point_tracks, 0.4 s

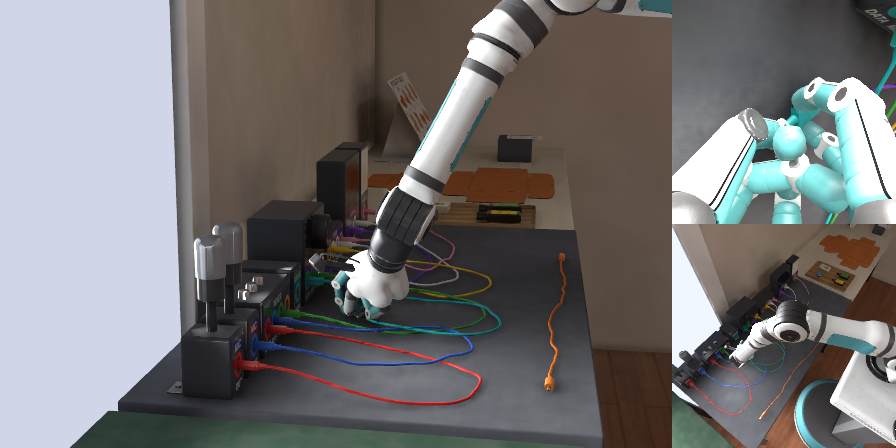R 37 150 1704, -25 64 72, 77 -32 56, 21, tips 0 14 124, 22 -6 146, 8 22 148, 13 -13 102, 22 8 79. Base. Camera 519, 0 -98 -21
0: (379.1, 270.0, 1.617)
1: (348.4, 320.0, 1.692)
2: (367.5, 310.6, 1.715)
3: (0.000, 0.014, 0.124)
4: (0.022, -0.006, 0.146)
5: (0.008, 0.022, 0.148)
6: (0.013, -0.013, 0.102)
7: (0.022, 0.008, 0.079)
base: (0.000, 0.000, 0.000)

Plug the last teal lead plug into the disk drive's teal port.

0: (378.6, 265.4, 1.615)
1: (346.6, 316.3, 1.689)
2: (368.4, 305.7, 1.715)
3: (0.000, 0.028, 0.102)
4: (0.019, -0.006, 0.148)
5: (0.009, 0.011, 0.145)
6: (0.012, -0.017, 0.093)
7: (0.020, 0.007, 0.094)
